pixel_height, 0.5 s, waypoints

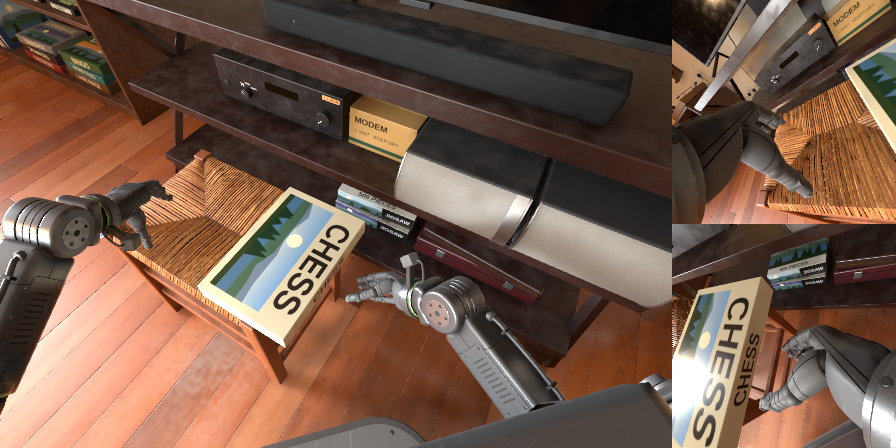R 42 608 305, -91 42 5, 32 61 72, 68, tips 12 -1 104, 18 80 105, 3 80 105, -10 80 102, -23 80 90. L -326 500 394, 4 97 23, -14 23 -96, 81, tips 13 11 103, 18 -85 105, 3 -90 105, -11 -90 102, -24 -88 86. Camera 916, 0 80 61, 100 0 0

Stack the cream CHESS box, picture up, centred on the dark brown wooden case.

R349284307458543541501t501500500i500501500m500500500r500500500l500501500 L156217415t500500500i501497499m500500500
